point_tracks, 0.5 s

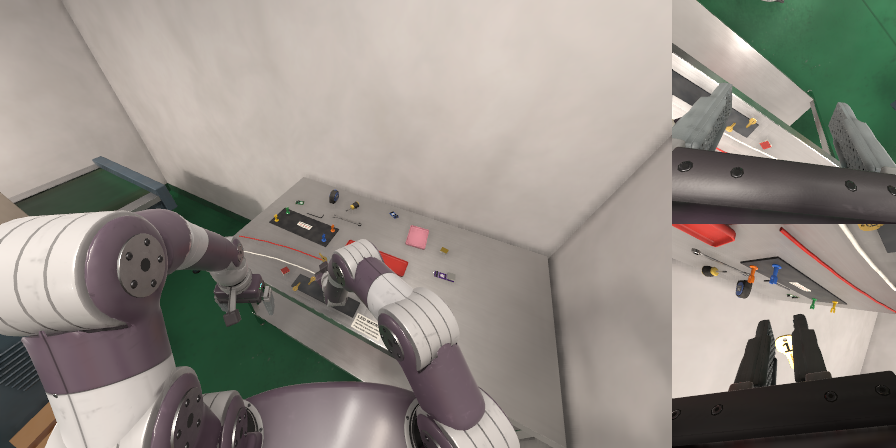R -37 152 934, -16 -28 95, -84 54 2, 20. L -220 219 617, 0 72 69, -100 2 -2, 94. Base. Camera 895, 0 -72 -69
0: (329.8, 277.0, 0.821)
1: (329.9, 259.1, 0.934)
2: (321.3, 264.5, 0.935)
10: (236.6, 282.1, 0.534)
11: (227.7, 308.1, 0.616)
12: (272.0, 307.1, 0.618)
base: (0.000, 0.000, 0.000)

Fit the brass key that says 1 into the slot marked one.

0: (343.3, 285.4, 0.810)
1: (345.1, 264.1, 0.918)
2: (343.3, 268.3, 0.925)
